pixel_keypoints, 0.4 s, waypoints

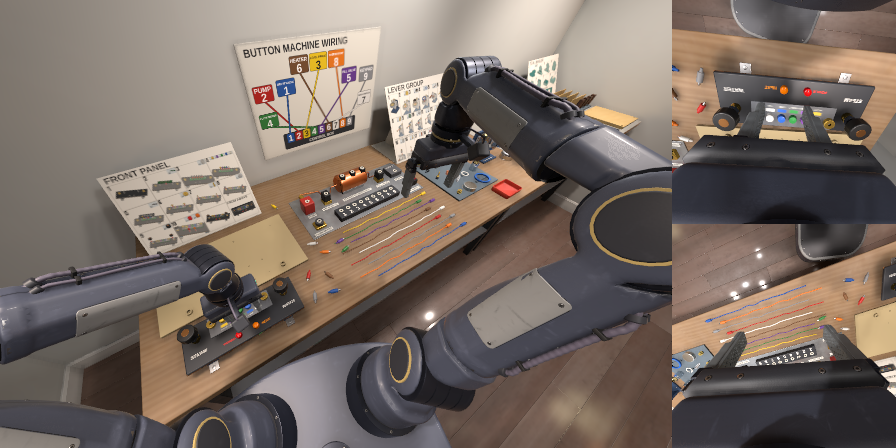R 222 -90 542, 0 66 75, -95 23 -20, 110. L -228 224 566, 0 65 76, -85 40 -35, 52. Base. Camera 705, 0 -66 -75

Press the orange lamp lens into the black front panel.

R608373500613435500566451500 L379570415376626412422591441 B500500500
